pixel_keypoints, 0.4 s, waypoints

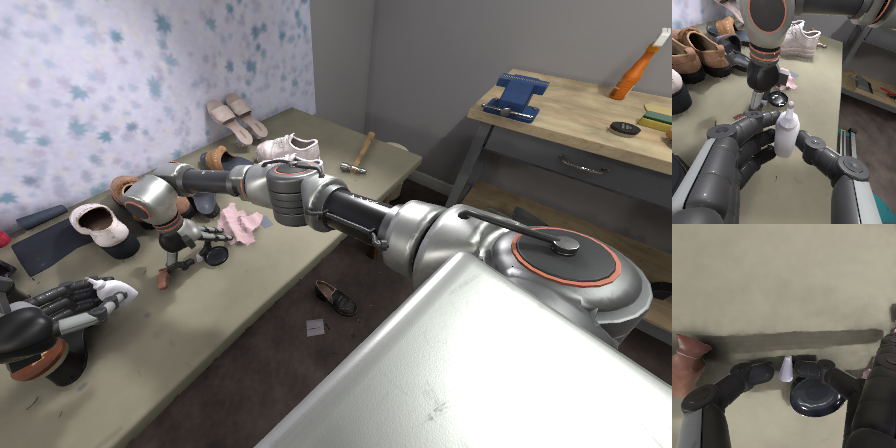R -389 99 719, 3 65 76, 57 -63 52, 19, tips 0 -19 128, 23 101 131, 0 18 130, -23 99 132. L -419 132 471, 38 -25 89, 92 18 -34, 16, tips 0 19 144, 23 -12 146, 0 -14 146, -23 -14 146. Base. Camera 594, 0 -68 -73

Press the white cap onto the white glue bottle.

R341512502355560498369542505t500499501i500501499m500500500r500503497 L177666503278607508271602497t500477490i500512495m500514494r500512495 B500500500
